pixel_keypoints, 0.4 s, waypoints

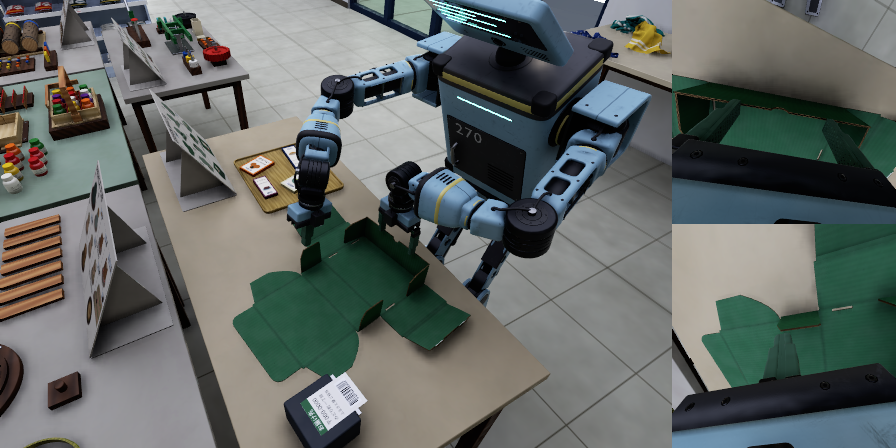R -81 45 1091, -14 81 58, 77 -28 57, 0. L 172 40 1132, 1 74 68, 61 53 -59, 109. Base. Camera 888, -1 -74 -68

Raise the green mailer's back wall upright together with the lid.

R461500514454554511459551511 L562473503576542499543503504 B500500500
